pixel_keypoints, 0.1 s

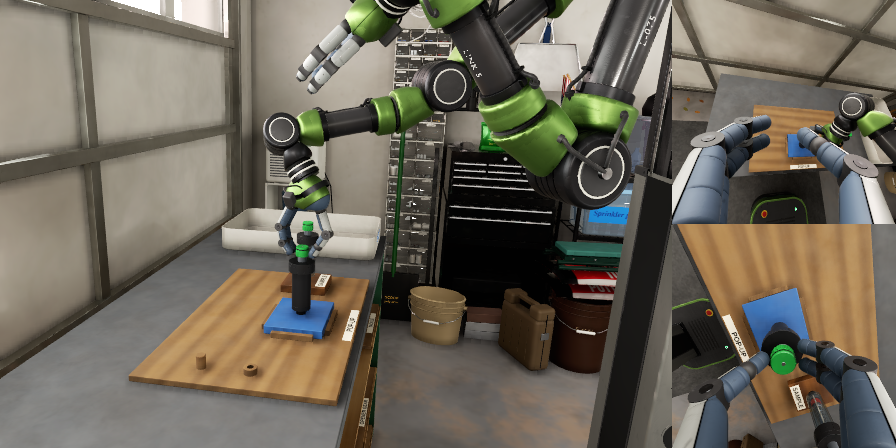R -70 51 1066, -12 97 23, -93 -19 31, 31, tips 0 -25 146, 12 23 147, -12 23 147. L -29 -215 753, -68 56 47, 27 -41 87, 28, tips 0 23 145, 12 -22 146, -12 -22 147. Base. Camera 1295, 3 -97 -25

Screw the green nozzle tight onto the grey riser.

R472449499479535514452534484t500500500i500499500m500500500 L538185500485274502474282497t500500500i500500500m500500500 B500500500
